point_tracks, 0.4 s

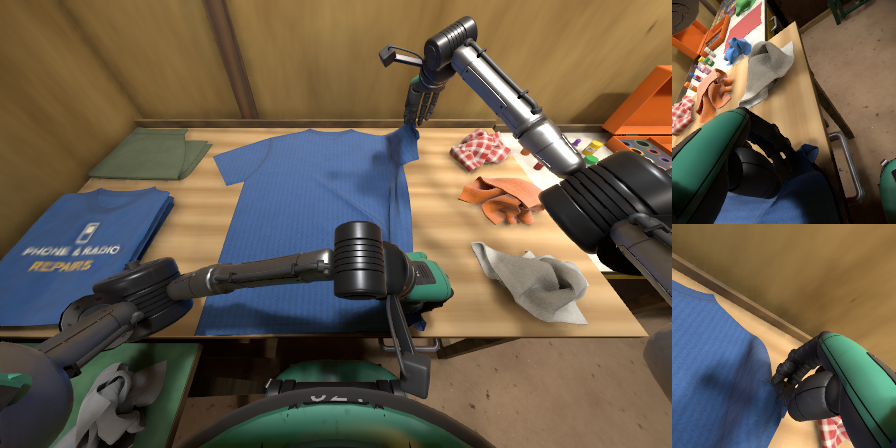R 197 -274 599, 1 59 80, 17 -79 58, 0, tips 16 50 119, 23 56 125, 5 55 124, -12 51 122, -27 53 110. L 131 141 385, 2 59 81, -97 22 -14, 0, tips 18 -46 121, 23 -60 126, 4 -58 125, -13 -54 122, -27 -55 109. Base. Head 0 46. Camera 1281, 0 -60 -80
0: (422.4, 69.1, 0.502)
1: (408.7, 122.6, 0.593)
2: (408.6, 118.6, 0.605)
3: (0.016, 0.050, 0.119)
4: (0.023, 0.056, 0.125)
5: (0.005, 0.055, 0.124)
6: (-0.012, 0.051, 0.122)
7: (-0.027, 0.053, 0.110)
10: (434.8, 277.3, 0.289)
11: (405.6, 306.6, 0.384)
12: (416.2, 303.5, 0.387)
13: (0.018, -0.046, 0.121)
14: (0.023, -0.060, 0.126)
15: (0.004, -0.058, 0.125)
16: (-0.013, -0.054, 0.122)
17: (-0.027, -0.055, 0.109)
base: (0.000, 0.000, 0.000)
head: (0.001, 0.801)

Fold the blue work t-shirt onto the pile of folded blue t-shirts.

0: (407.1, 55.2, 0.482)
1: (395.6, 112.8, 0.573)
2: (395.2, 108.9, 0.584)
3: (0.019, 0.069, 0.108)
4: (0.020, 0.039, 0.117)
5: (0.005, 0.047, 0.120)
10: (426.1, 273.3, 0.279)
11: (398.3, 304.4, 0.375)
12: (409.3, 301.2, 0.377)
13: (0.019, -0.069, 0.108)
14: (0.020, -0.040, 0.117)
15: (0.005, -0.049, 0.121)
16: (-0.013, -0.053, 0.122)
head: (0.002, 0.800)
